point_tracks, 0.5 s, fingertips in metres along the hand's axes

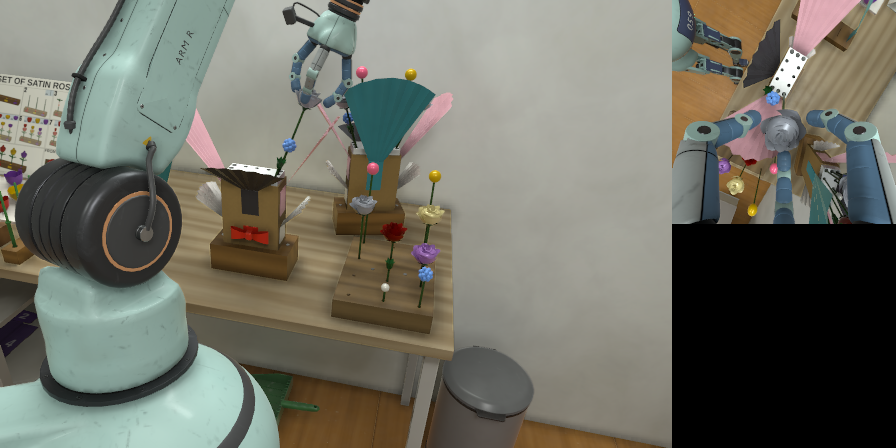R -48 -247 936, -39 83 40, 17 -36 92, 59, tips 0 -38 147, 32 19 147, -33 19 147. Base. Camera 570, 7 -88 -47
0: (334.8, 30.5, 0.888)
1: (305.1, 95.2, 0.900)
2: (314.3, 90.4, 0.972)
3 thumb: (0.000, -0.038, 0.147)
4 index: (0.032, 0.019, 0.147)
5 middle: (-0.033, 0.019, 0.147)
base: (0.000, 0.000, 0.000)

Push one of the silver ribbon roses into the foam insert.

0: (338.5, 21.8, 0.882)
1: (308.3, 86.9, 0.893)
2: (317.1, 82.8, 0.966)
3 thumb: (0.000, -0.038, 0.146)
